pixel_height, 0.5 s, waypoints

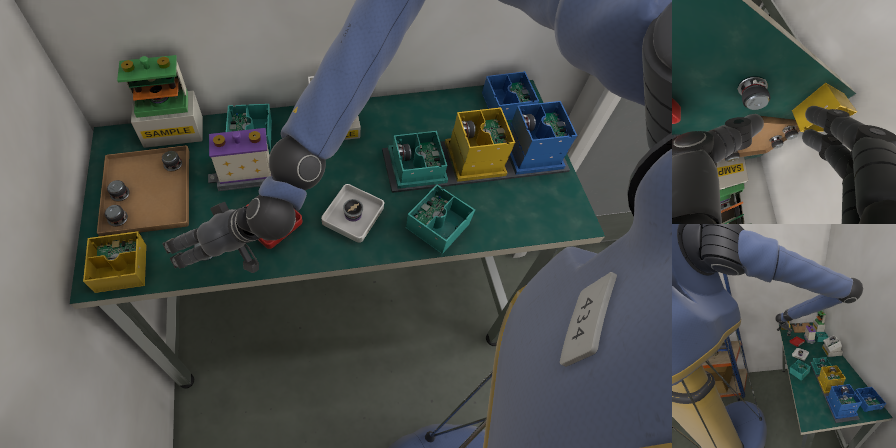R -290 900 512, -67 71 22, -62 -37 -69, 47, tips 0 -36 176, 15 34 178, -15 34 178. Base. Camera 980, -1 85 52, 100 1 0

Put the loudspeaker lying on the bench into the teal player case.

R193249061542477525499t500500500i500500500m500500500
